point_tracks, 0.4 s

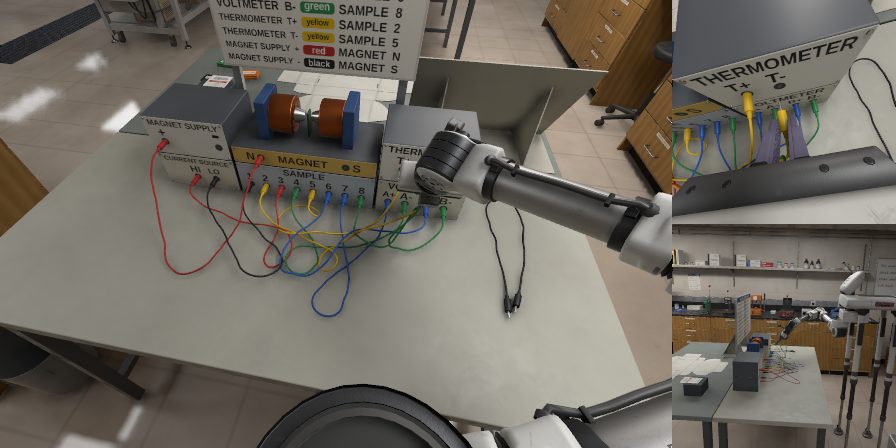R 178 -70 666, 13 6 99, 98 14 -13, 12. Base. Head 12 49. Camera 596, 0 -66 -75
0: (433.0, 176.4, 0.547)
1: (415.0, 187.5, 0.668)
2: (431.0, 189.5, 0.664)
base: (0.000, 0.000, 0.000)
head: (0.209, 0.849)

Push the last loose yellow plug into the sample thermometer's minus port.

0: (434.3, 174.1, 0.551)
1: (419.0, 185.8, 0.671)
2: (429.1, 187.0, 0.669)
head: (0.211, 0.847)
